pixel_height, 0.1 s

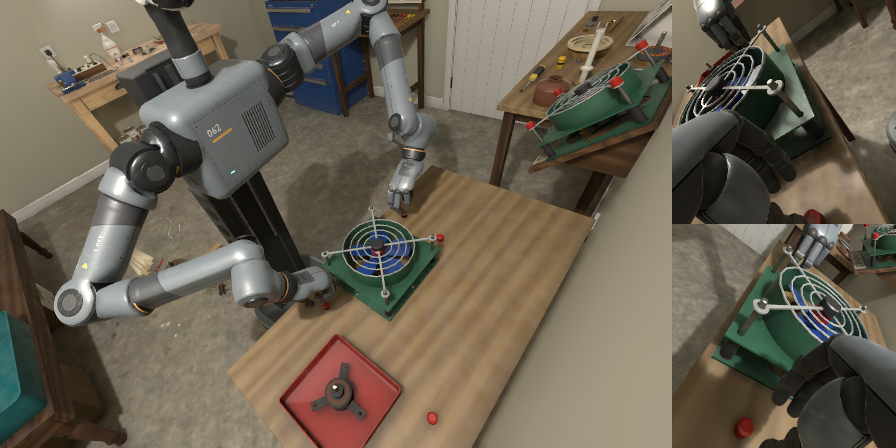R -176 651 380, 0 100 0, 80 0 60, 30, tips 17 23 124, 26 70 125, 6 70 125, -13 40 67. L 66 667 681, 1 100 -1, 55 0 84, 30, tips 16 -24 124, 26 -70 125, 6 -70 125, -13 -40 67. Base. Camera 731, -15 72 68, 98 20 0

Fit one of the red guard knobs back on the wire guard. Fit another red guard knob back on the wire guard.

R319300060500501500501t500499500i500500500m500501500r500500500 L400201064500500500501t500500500i500500500m500500500r500500500 B500500500
